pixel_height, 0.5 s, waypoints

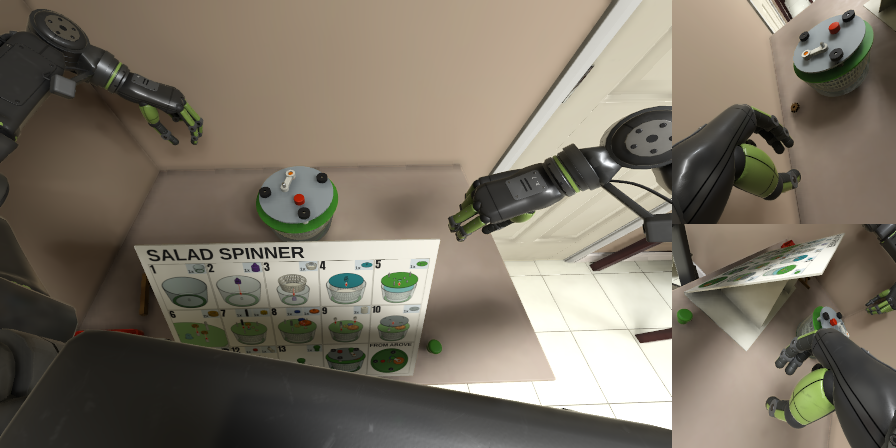R 252 378 240, -3 99 14, -99 -1 -14, 37, tips 15 21 124, 24 73 125, 6 73 125, -10 41 66, -22 39 60. L -355 366 487, 0 100 0, -97 0 -22, 27, tips 15 -26 125, 23 -68 125, 6 -68 126, -10 -41 66, -21 -39 59. Base. Head 9 56. Camera 561, 0 83 56, 100 0 0

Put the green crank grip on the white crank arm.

R476260162504459501501t500500500i500500500m500500500r500500500l500500499 L183137195500500500499t500500500i500500500m500499500r500500500l500500500 B500500500
